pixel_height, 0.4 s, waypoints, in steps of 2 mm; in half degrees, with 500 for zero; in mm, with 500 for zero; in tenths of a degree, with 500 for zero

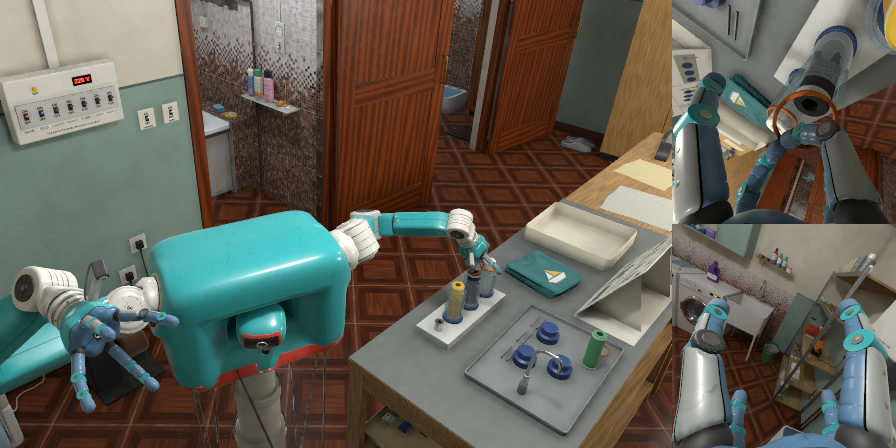R -265 549 538, 79 7 -61, -59 33 -74, 126, tips 0 -73 123, 72 0 123, 0 72 123, -72 0 123. L 469 976 1404, 48 81 34, -66 59 -46, 0, tips 0 5 112, 75 0 122, 0 -6 112, -77 0 122. Base. Camera 1996, 1 52 85, 100 -2 0

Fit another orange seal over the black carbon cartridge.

R130360723m500500500 L478267495497500501500t500490491i501500500m500515488r500500500 B500500500
